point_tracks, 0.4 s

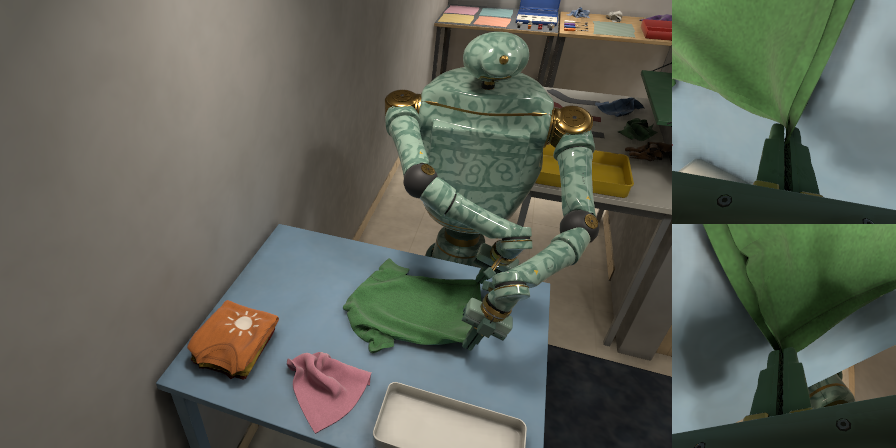R 427 160 1455, -21 58 79, -89 -45 9, 2. L 340 307 1265, -32 77 55, 90 43 -9, 3. Base. Camera 1072, -2 -80 -60
0: (499.2, 255.6, 1.361)
1: (483.5, 278.9, 1.454)
2: (476.6, 275.5, 1.456)
10: (491.1, 311.3, 1.199)
11: (472.0, 344.8, 1.264)
12: (463.8, 340.8, 1.266)
base: (0.000, 0.000, 0.000)

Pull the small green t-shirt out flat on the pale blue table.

0: (504.4, 262.6, 1.369)
1: (489.1, 285.7, 1.462)
2: (481.1, 281.8, 1.464)
10: (497.2, 319.2, 1.207)
11: (478.5, 352.4, 1.272)
12: (469.3, 347.8, 1.274)
